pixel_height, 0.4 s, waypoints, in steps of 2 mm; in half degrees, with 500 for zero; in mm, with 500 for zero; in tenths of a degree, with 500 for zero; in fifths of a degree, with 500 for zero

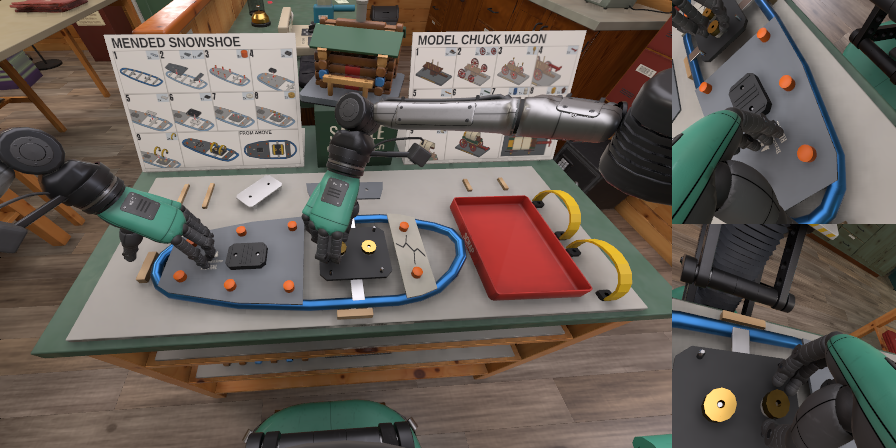R 8 398 271, 1 100 1, -42 1 -91, 32, tips 15 23 124, 24 70 125, 6 70 125, -10 41 63, -22 39 57. L -286 394 241, -23 97 -1, -97 -23 -6, 96, tips 15 12 123, 21 -106 124, 4 -107 125, -13 -107 122, -28 -104 102. Base. Head -3 43. Camera 1277, 1 78 63, 100 -1 0

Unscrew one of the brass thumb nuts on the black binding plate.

R338244439500601501500t500500500i500500500m500500500r500500503l501500501 L169260437498500504500t500500500i500500500m499496501 B500500500
